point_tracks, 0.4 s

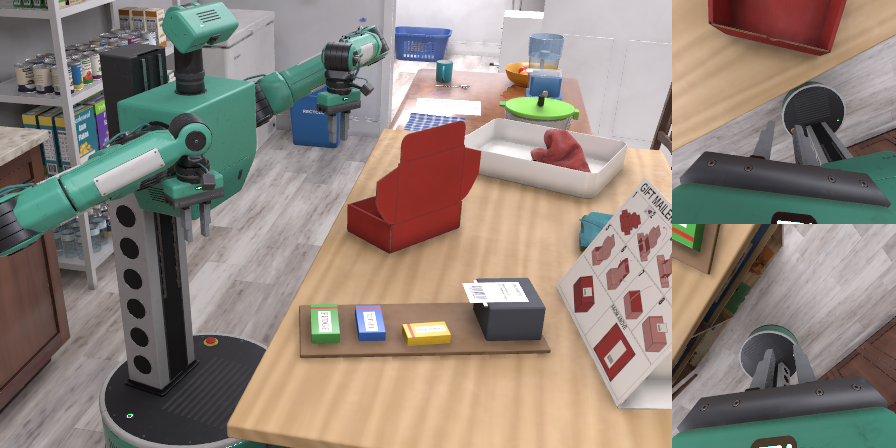R -283 18 1548, -2 91 42, -78 25 -57, 28. L 6 -228 1989, -1 91 42, -77 26 -58, 27. Base. Camera 838, 1 -91 -42
0: (192.1, 176.6, 1.497)
1: (206.0, 228.7, 1.561)
2: (185.2, 234.8, 1.534)
10: (338.1, 90.6, 1.939)
11: (330.3, 137.4, 1.976)
12: (344.2, 134.0, 2.003)
base: (0.000, 0.000, 0.000)

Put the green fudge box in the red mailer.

0: (192.1, 176.9, 1.497)
1: (206.0, 228.9, 1.561)
2: (185.3, 235.0, 1.534)
10: (338.1, 90.7, 1.939)
11: (330.4, 137.5, 1.975)
12: (344.2, 134.1, 2.003)
base: (0.007, -0.045, 0.033)
